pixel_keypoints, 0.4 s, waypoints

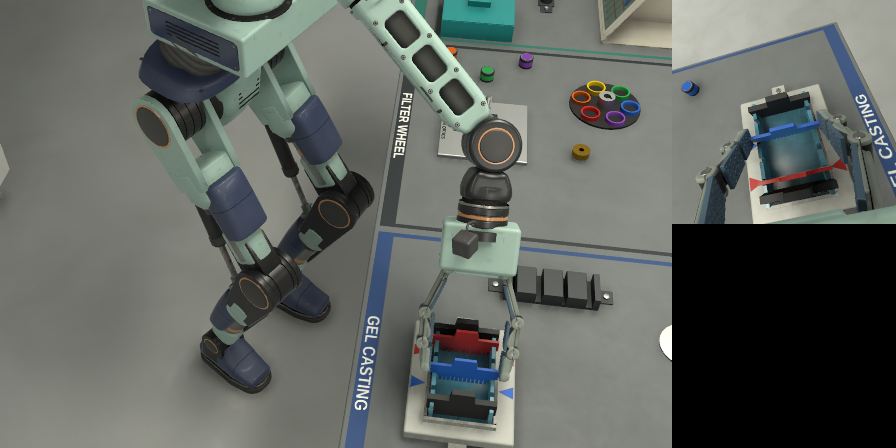R 166 176 1177, -9 98 17, -99 -11 10, 87. Base. Camera 1850, 0 -68 -73

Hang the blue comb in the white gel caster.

R637574506666716506588702505
